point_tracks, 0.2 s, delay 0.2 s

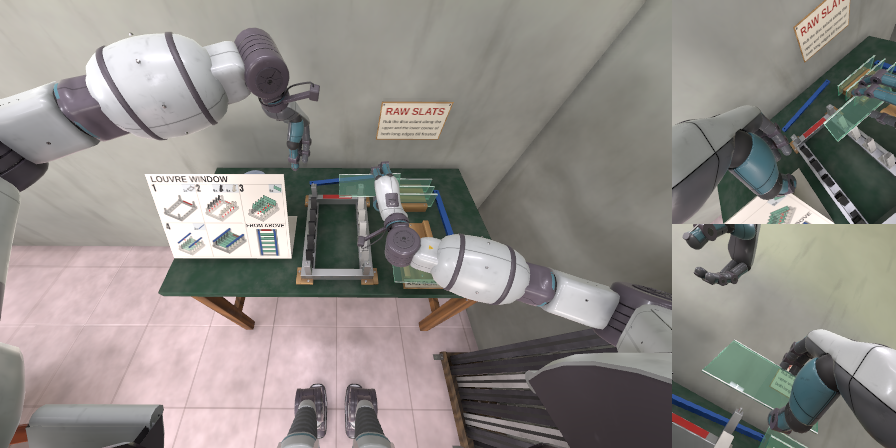R 135 -125 734, -3 -34 94, -2 -94 -34, 69, tips 21 13 153, 34 103 154, 10 103 154. L -107 -183 635, -4 79 62, -15 60 -78, 33, tips 21 -30 154, 34 -83 155, 9 -84 155. Base. Head 0 54. Camera 728, 0 -58 -81
0: (385.0, 192.5, 0.621)
1: (375.7, 198.2, 0.750)
2: (376.8, 170.9, 0.719)
3: (0.021, 0.013, 0.153)
4: (0.034, 0.103, 0.154)
5: (0.010, 0.103, 0.154)
10: (294.5, 112.1, 0.561)
11: (294.6, 162.0, 0.614)
12: (299.9, 154.9, 0.656)
13: (0.021, -0.030, 0.154)
14: (0.034, -0.083, 0.155)
15: (0.009, -0.084, 0.155)
base: (0.000, 0.000, 0.000)
head: (0.002, 0.951)

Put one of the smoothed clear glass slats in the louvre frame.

0: (361.7, 183.8, 0.629)
1: (357.7, 176.5, 0.746)
2: (359.2, 154.7, 0.700)
3: (0.024, 0.036, 0.151)
4: (0.033, 0.092, 0.154)
5: (0.009, 0.093, 0.152)
10: (325.6, 91.8, 0.572)
11: (325.7, 141.7, 0.635)
12: (327.0, 136.2, 0.667)
13: (0.021, -0.037, 0.153)
14: (0.034, -0.079, 0.154)
15: (0.009, -0.080, 0.154)
